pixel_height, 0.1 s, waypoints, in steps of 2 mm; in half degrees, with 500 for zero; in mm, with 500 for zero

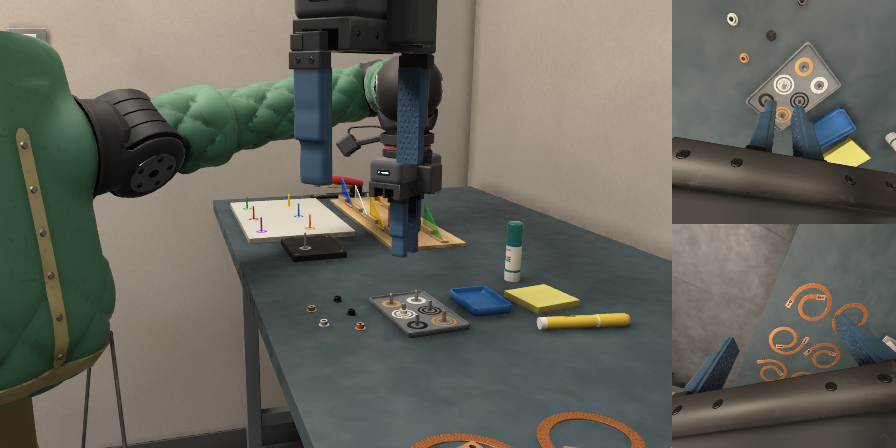R 23 62 460, 0 100 0, 60 0 80, 110. L 93 231 827, 0 100 0, 60 0 80, 19. Camera 1135, 0 24 97, 100 0 0

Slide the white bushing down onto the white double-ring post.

R367155537500500500500 L404234459500500500500
